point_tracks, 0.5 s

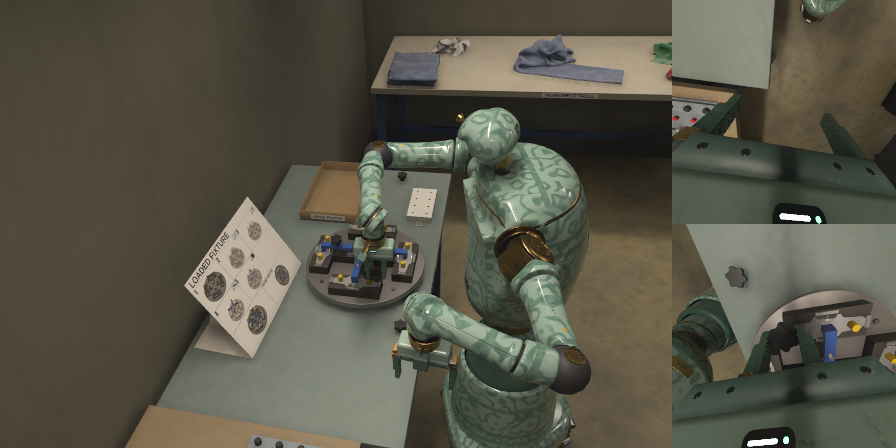R 118 147 1706, 10 79 61, -98 -3 20, 34. L 199 344 1305, 9 79 60, 94 14 -31, 110. Base. Camera 2126, -9 -79 -61
0: (372.9, 241.5, 1.633)
1: (384.5, 273.5, 1.700)
2: (366.1, 272.6, 1.711)
10: (423.8, 340.7, 1.232)
11: (452.6, 382.9, 1.285)
12: (395.3, 370.3, 1.325)
base: (0.000, 0.000, 0.000)

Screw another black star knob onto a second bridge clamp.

0: (365.7, 234.5, 1.657)
1: (375.1, 263.3, 1.736)
2: (361.6, 268.3, 1.725)
10: (423.5, 340.7, 1.233)
11: (452.4, 382.9, 1.285)
12: (395.1, 370.3, 1.325)
base: (0.000, 0.000, 0.001)
